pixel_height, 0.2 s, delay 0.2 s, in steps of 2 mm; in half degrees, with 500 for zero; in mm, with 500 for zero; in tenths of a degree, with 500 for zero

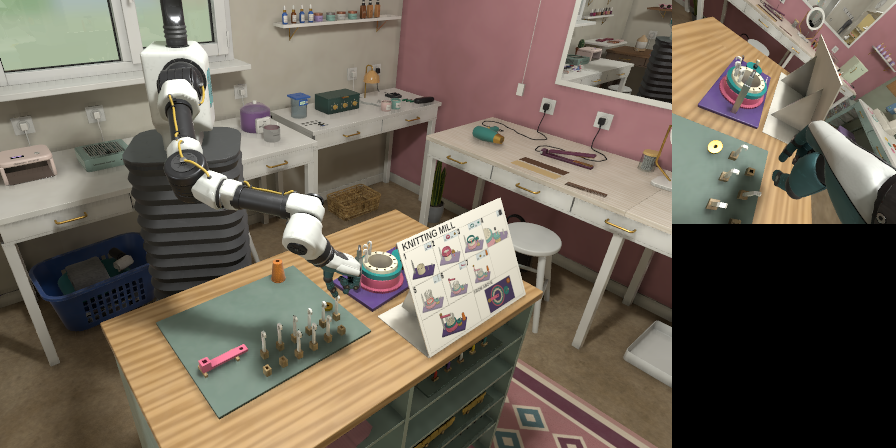R 28 716 900, 1 100 0, 90 0 44, 5, tips 15 33 124, 15 62 126, 7 44 75, -10 40 66, -21 39 59. Base. Camera 1672, 1 51 86, 100 -2 0

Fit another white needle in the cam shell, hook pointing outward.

R328309456499475500500t500499500i500500500m500500500r500500499l500500501 B500500500
